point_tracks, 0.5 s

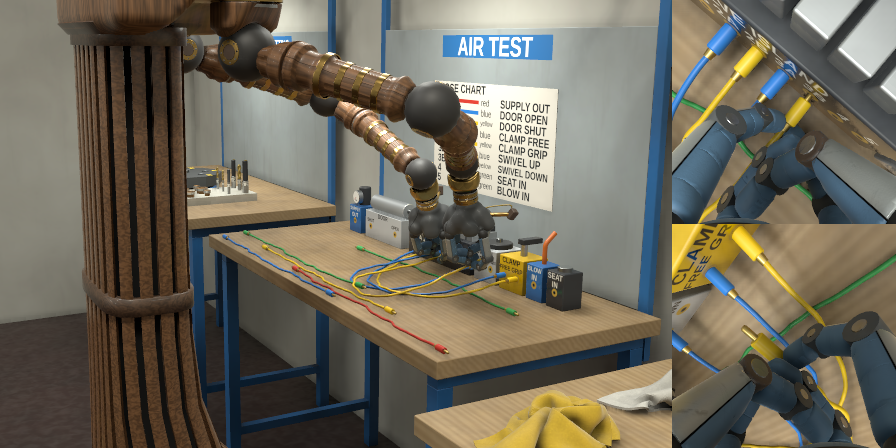R 341 111 2241, 15 92 36, -88 29 -38, 0, tips 0 35 115, 11 1 157, 0 -7 140, -11 1 157. L 284 86 2494, 23 76 60, 87 -44 23, 0, tips 0 -35 115, 9 -2 177, 0 7 140, -14 -2 178. Base. Camera 628, 0 -98 -20
0: (467.5, 223.1, 2.197)
1: (475.5, 266.2, 2.245)
2: (468.9, 268.7, 2.237)
3: (0.000, 0.035, 0.115)
4: (0.011, 0.001, 0.157)
5: (0.000, -0.007, 0.140)
6: (-0.011, 0.001, 0.157)
10: (430.4, 220.9, 2.421)
11: (440.5, 252.5, 2.496)
12: (434.4, 255.7, 2.492)
13: (0.000, -0.035, 0.115)
14: (0.009, -0.002, 0.177)
15: (0.000, 0.007, 0.140)
16: (-0.014, -0.002, 0.178)
base: (0.000, 0.000, 0.000)

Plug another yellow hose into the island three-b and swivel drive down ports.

0: (467.6, 223.1, 2.197)
1: (475.5, 266.2, 2.245)
2: (469.0, 268.7, 2.237)
3: (0.000, 0.034, 0.120)
4: (0.004, 0.001, 0.151)
5: (0.000, -0.012, 0.131)
6: (-0.004, 0.001, 0.151)
10: (436.0, 218.3, 2.430)
11: (445.9, 249.8, 2.505)
12: (439.9, 253.0, 2.500)
13: (0.000, -0.034, 0.121)
14: (-0.005, 0.000, 0.167)
15: (0.000, 0.015, 0.128)
16: (-0.001, 0.000, 0.172)
